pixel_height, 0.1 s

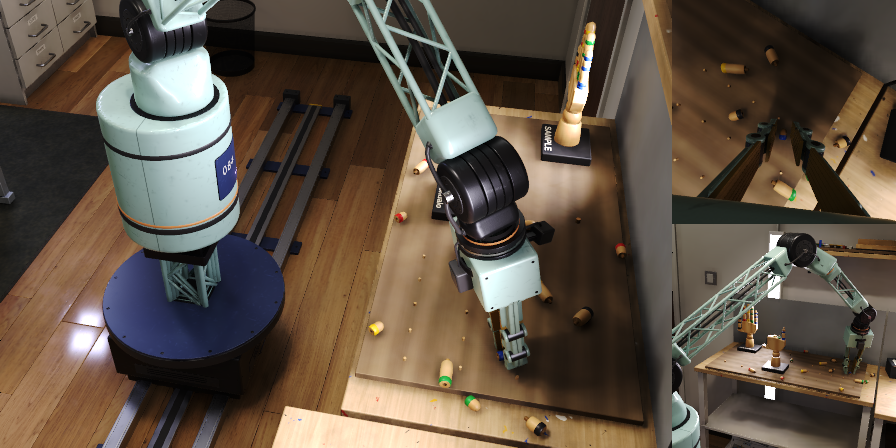R 264 874 771, 25 97 6, 22 0 -97, 28. Base. Camera 917, 0 64 77, 100 0 0

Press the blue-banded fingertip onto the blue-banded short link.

R509344044499500500500 B500500500
